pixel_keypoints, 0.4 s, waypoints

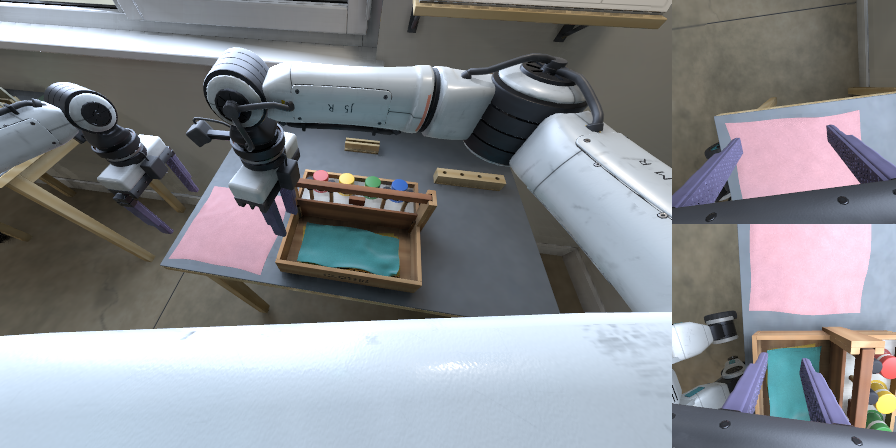R -104 -9 465, 0 53 85, 31 -80 51, 46. L -396 -42 567, -1 53 85, 14 -84 53, 120. Base. Head -2 58. Camera 541, 0 -53 -85

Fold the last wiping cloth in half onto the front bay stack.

R435431500442511500456474500 L333409530375432522346494529 B500500540
